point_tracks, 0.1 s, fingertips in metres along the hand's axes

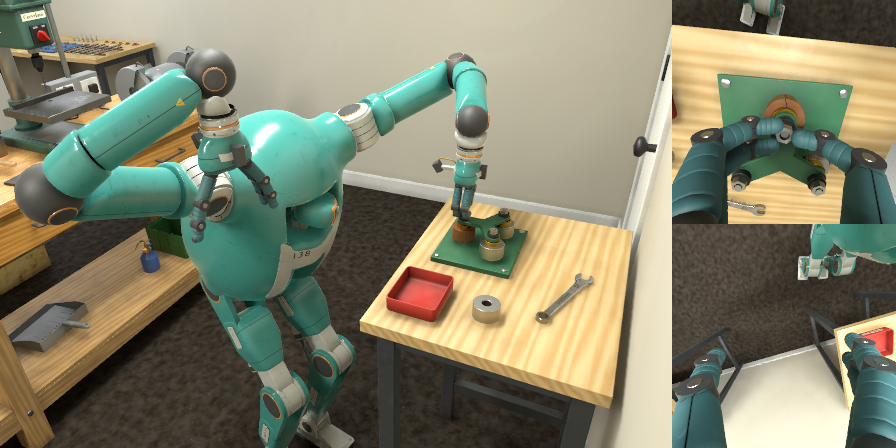R -168 -15 903, 5 86 50, 68 -40 62, 126, tips 0 -75 146, 12 74 147, -12 74 147. L 312 -25 1317, 5 86 51, 44 -48 76, 9, tips 0 16 129, 12 -9 131, -12 -12 131. Base. Camera 1591, -5 -86 -50
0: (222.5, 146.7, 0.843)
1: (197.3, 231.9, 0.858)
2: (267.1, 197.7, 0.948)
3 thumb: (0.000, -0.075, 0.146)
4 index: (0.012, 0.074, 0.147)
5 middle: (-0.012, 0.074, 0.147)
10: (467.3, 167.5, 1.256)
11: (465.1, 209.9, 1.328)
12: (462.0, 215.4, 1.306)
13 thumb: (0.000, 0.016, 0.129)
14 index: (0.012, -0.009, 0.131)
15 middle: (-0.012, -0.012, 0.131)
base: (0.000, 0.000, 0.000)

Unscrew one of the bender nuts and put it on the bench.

0: (222.7, 146.7, 0.843)
1: (197.5, 231.9, 0.858)
2: (267.3, 197.7, 0.948)
10: (467.7, 168.0, 1.256)
11: (465.3, 211.1, 1.324)
12: (462.6, 214.8, 1.310)
13 thumb: (0.000, 0.015, 0.129)
14 index: (0.012, -0.007, 0.130)
15 middle: (-0.012, -0.010, 0.130)
